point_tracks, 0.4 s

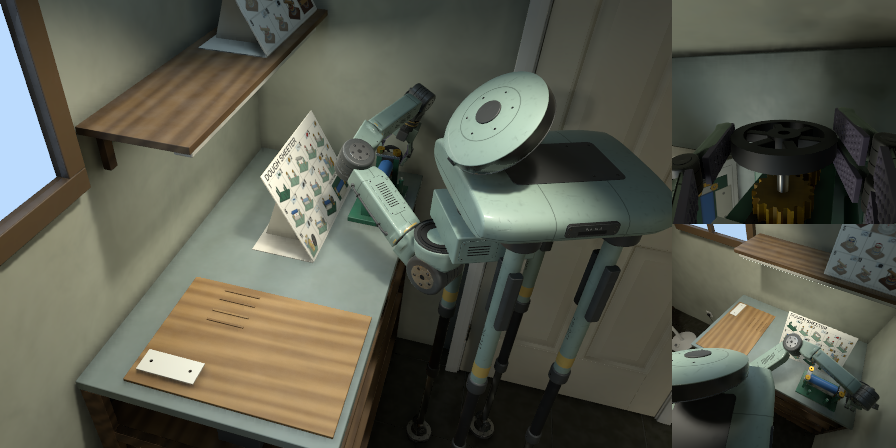R 192 -240 1916, -29 61 74, 90 44 -1, 76. Base. Camera 1082, 3 -79 -61
0: (404.5, 126.8, 1.827)
1: (378.5, 146.5, 1.917)
2: (404.0, 158.9, 1.916)
base: (0.000, 0.000, 0.000)

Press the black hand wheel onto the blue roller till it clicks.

0: (404.7, 126.3, 1.814)
1: (379.4, 146.9, 1.902)
2: (403.3, 158.3, 1.902)
